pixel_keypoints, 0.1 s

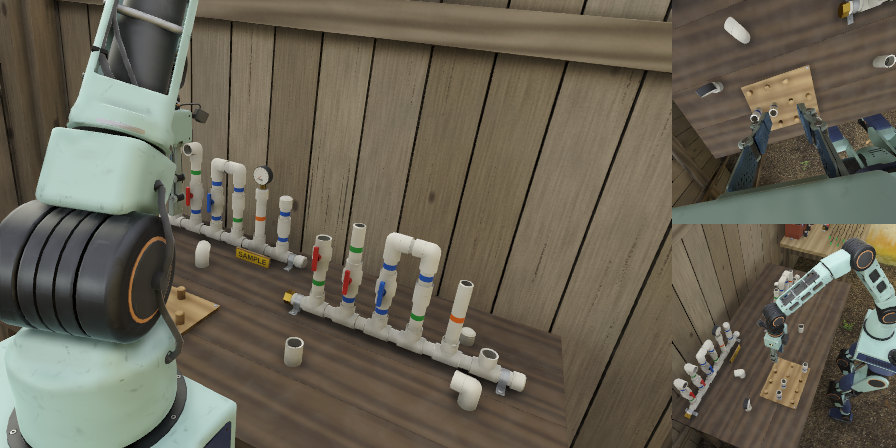R -343 -46 863, -11 93 35, 88 26 -39, 47. Base. Camera 564, 12 -92 -37

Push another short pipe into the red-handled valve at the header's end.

R303384506294465506318478506
